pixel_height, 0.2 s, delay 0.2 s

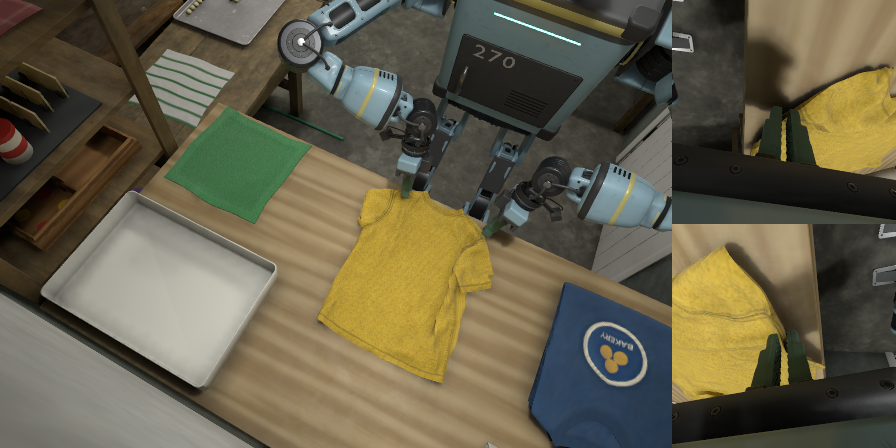R 224 961 600, -2 93 -36, 44 33 83, 9. L 423 963 492, -37 91 -18, -45 -34 -83, 7. Base. Camera 991, 4 89 46, 100 -4 0

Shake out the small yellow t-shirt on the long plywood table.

R406188037502500499511 L489228035501499498516 B500500500
